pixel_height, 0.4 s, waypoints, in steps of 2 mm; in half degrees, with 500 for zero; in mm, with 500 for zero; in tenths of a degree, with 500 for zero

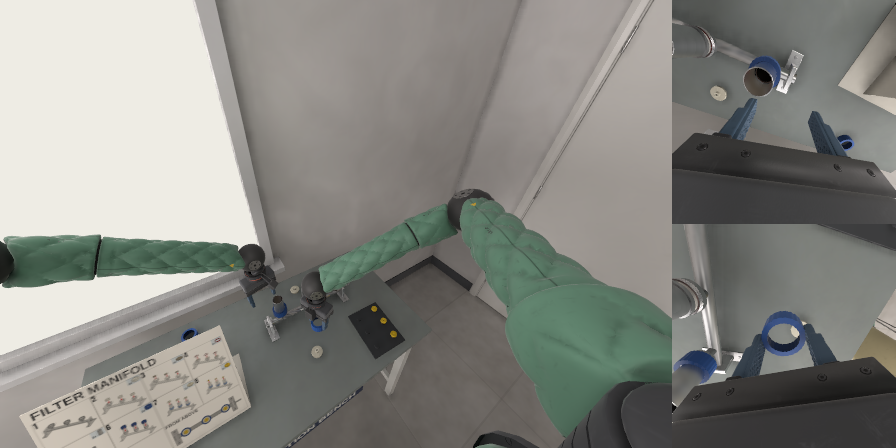R -65 787 463, 0 100 0, 82 0 -57, 54. L -272 719 520, 0 100 0, -74 0 -68, 73. Base. Camera 1712, 0 59 81, 100 0 0

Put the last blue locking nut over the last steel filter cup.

R323290488500449500490 L228305486500449499500 B500500500
